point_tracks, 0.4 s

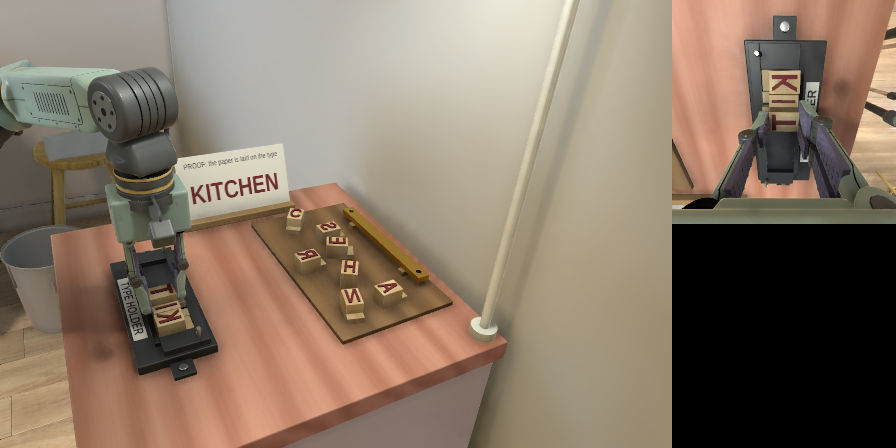R -227 83 684, -6 86 52, -88 20 -43, 33. Base. Camera 495, 6 -85 -52
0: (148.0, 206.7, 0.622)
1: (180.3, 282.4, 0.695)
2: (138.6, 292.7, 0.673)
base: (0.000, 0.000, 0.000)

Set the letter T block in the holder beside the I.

0: (150.3, 215.0, 0.624)
1: (180.0, 290.2, 0.696)
2: (143.1, 299.5, 0.676)
